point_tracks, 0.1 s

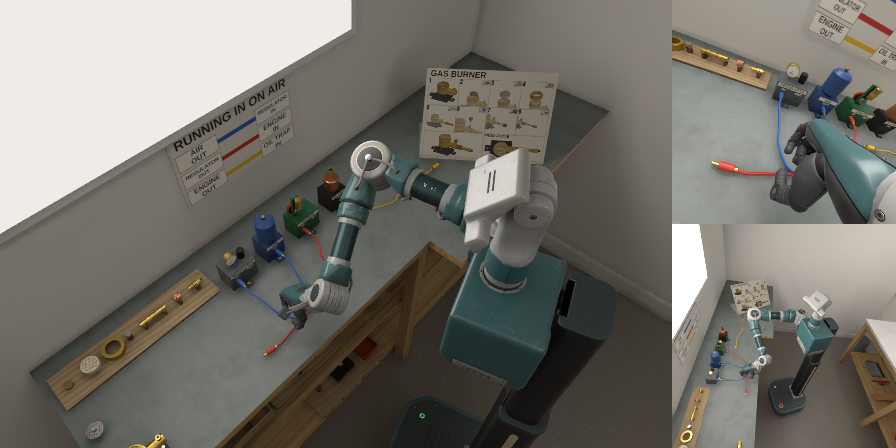R -117 244 1317, -17 73 66, -53 -63 57, 13, tips 17 27 106, 17 67 108, 7 43 74, -10 40 66, -21 39 59. Base. Camera 1227, -3 -64 -77
0: (295.6, 287.0, 1.238)
1: (293.0, 321.7, 1.307)
2: (286.9, 312.4, 1.326)
3: (0.017, 0.027, 0.106)
4: (0.017, 0.067, 0.108)
5: (0.007, 0.043, 0.074)
6: (-0.010, 0.040, 0.066)
7: (-0.021, 0.039, 0.059)
base: (0.000, 0.000, 0.000)

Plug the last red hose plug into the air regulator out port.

0: (283.3, 302.3, 1.226)
1: (282.3, 336.8, 1.296)
2: (275.0, 328.0, 1.312)
4: (0.017, 0.066, 0.108)
5: (0.007, 0.044, 0.073)
